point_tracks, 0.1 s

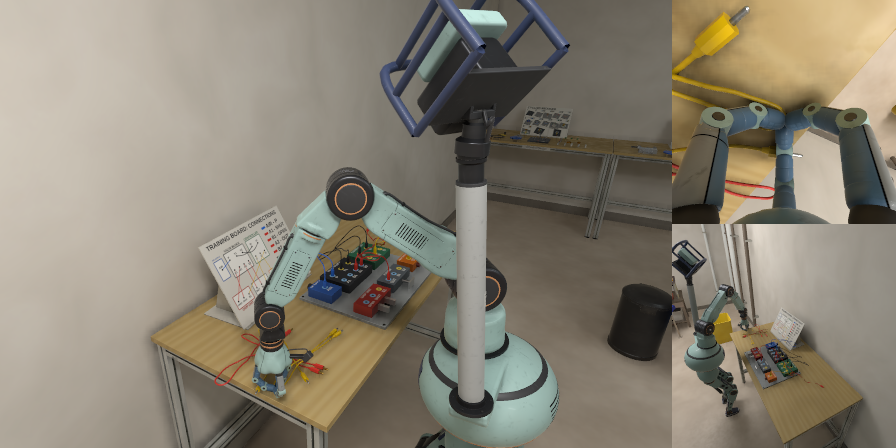R -160 441 1117, 1 92 39, -53 34 -78, 0, tips 0 -7 133, 7 6 133, -7 4 133. Base. Camera 1661, 0 -92 -39
0: (271.8, 353.1, 1.069)
1: (277.2, 386.8, 1.124)
2: (272.3, 391.7, 1.109)
3: (0.000, -0.007, 0.133)
4: (0.007, 0.006, 0.133)
5: (-0.007, 0.004, 0.133)
base: (0.000, 0.000, 0.000)

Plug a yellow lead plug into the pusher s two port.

0: (272.0, 353.9, 1.071)
1: (277.3, 387.6, 1.125)
2: (272.5, 392.5, 1.110)
3: (0.000, 0.002, 0.127)
4: (-0.004, -0.002, 0.124)
5: (0.004, -0.003, 0.124)
